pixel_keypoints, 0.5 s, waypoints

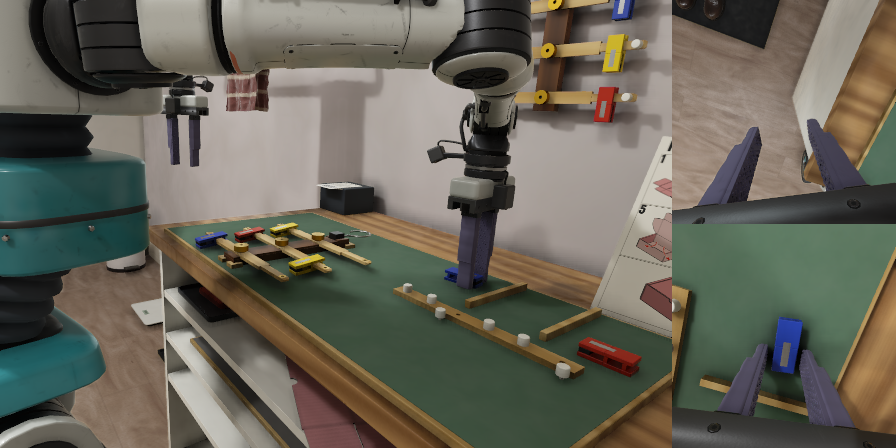R 225 87 765, -5 97 23, 70 -13 70, 39. L -396 -165 1218, -4 97 23, 91 13 -40, 54. Base. Camera 279, 4 -97 -23

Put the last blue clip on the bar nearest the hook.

R643470500629580509640573491 L347335500 B500500500
